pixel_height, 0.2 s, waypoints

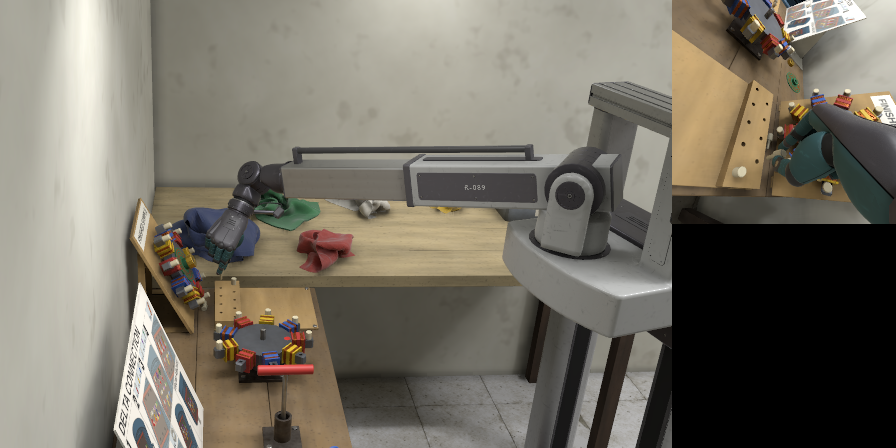R -215 907 1783, -25 96 8, -26 1 -96, 0, tips 15 41 122, 16 63 122, 7 33 73, -8 29 64, -17 31 57. Base. Camera 986, 3 40 92, 100 -7 0

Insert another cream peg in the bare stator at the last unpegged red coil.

R224265099500487500500t501515494i502487497m500499497r500500499l501500501 B500501500
